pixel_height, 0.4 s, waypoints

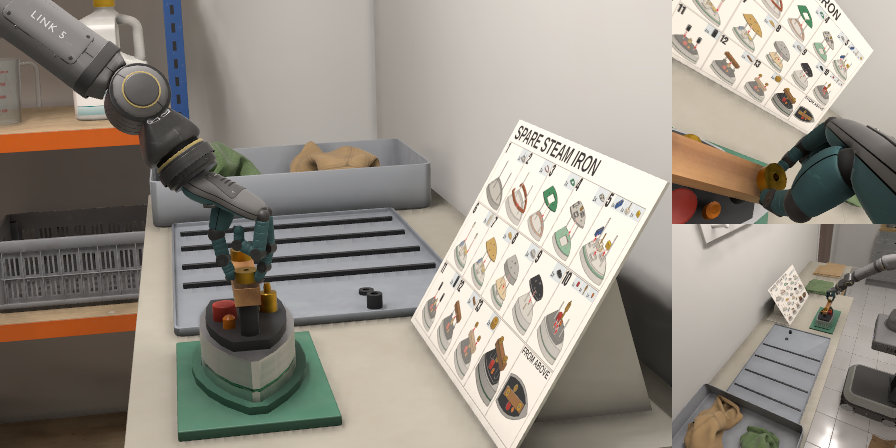R -111 317 1092, -1 100 1, 96 1 -28, 10, tips 12 24 104, 12 55 105, 6 38 53. Base. Camera 467, -1 24 97, 100 4 0

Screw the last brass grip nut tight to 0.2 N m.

R245269150499593500490t505513496i503485495m500500500 B500500500
